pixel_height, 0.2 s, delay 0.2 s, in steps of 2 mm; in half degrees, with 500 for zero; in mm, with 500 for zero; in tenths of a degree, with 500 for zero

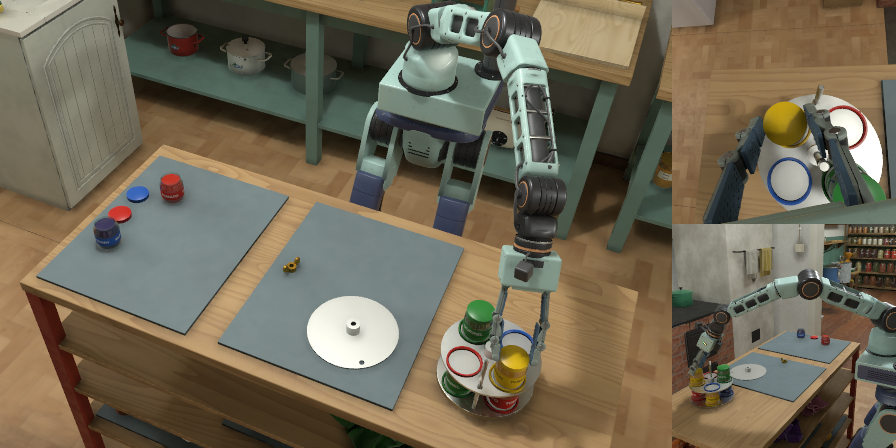R 350 1039 802, -7 86 -50, -99 0 15, 53. Base. Camera 1999, 2 68 73, 100 -3 0

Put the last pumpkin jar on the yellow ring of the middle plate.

R515349479500500500514 B500500500
